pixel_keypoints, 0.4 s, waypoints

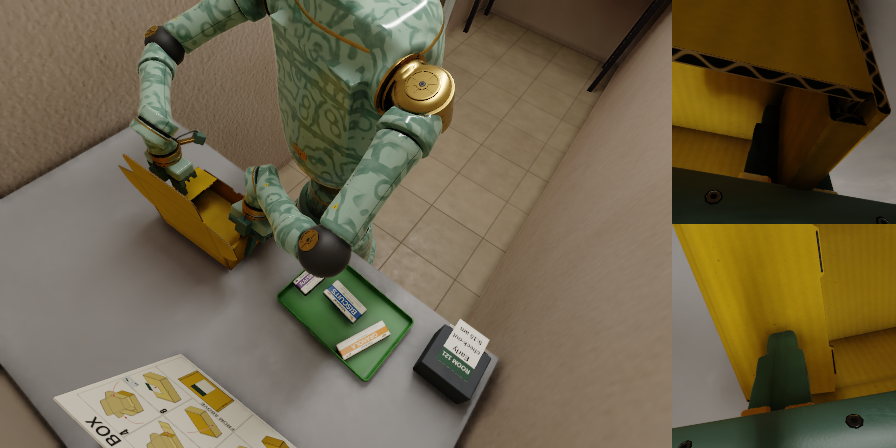R -392 -84 938, -8 57 82, 82 50 -27, 0. L -234 65 954, -33 76 56, 81 53 -25, 9. Base. Camera 876, 9 -54 -84

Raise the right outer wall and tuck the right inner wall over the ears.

R335403495334436500350455501 L421484510412542505406535503 B500500500
